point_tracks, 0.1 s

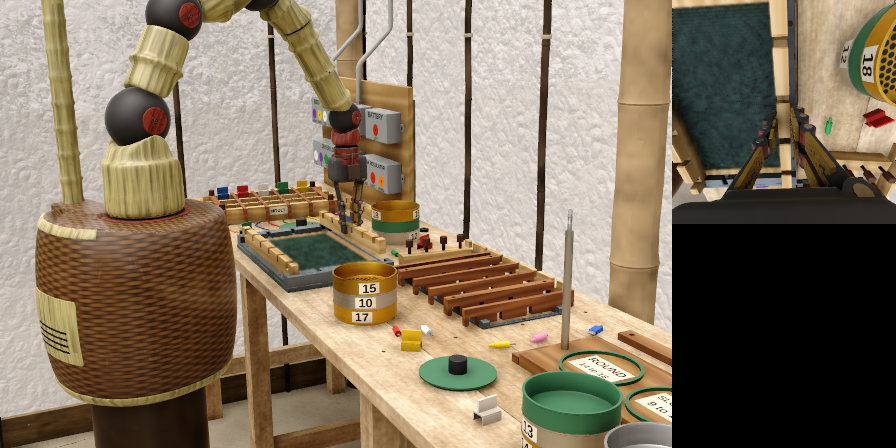R 35 4 2111, 5 98 21, 93 -12 35, 17. Base. Camera 605, -3 -97 -25
0: (346.7, 178.4, 2.086)
1: (342.0, 225.3, 2.104)
2: (355.4, 223.6, 2.117)
base: (0.000, 0.000, 0.000)

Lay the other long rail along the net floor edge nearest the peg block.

0: (346.4, 182.5, 2.090)
1: (343.2, 229.2, 2.109)
2: (353.8, 227.8, 2.119)
